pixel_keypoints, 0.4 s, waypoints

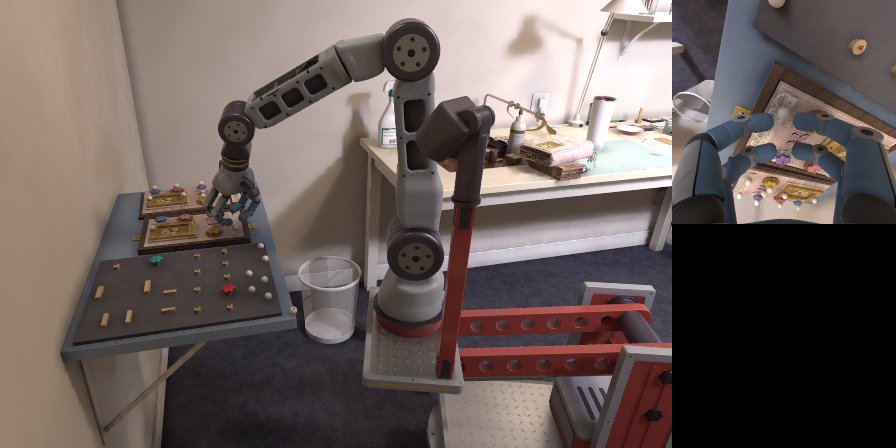R -251 -12 1198, -18 79 59, -73 29 -62, 18, tips 19 -17 130, 18 17 131, -18 16 131, -18 -16 131. Base. Camera 1382, 0 -90 -44

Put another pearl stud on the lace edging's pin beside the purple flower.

R419440450420502452409508455t500500500i500501500m500500500r500500500 B500500500
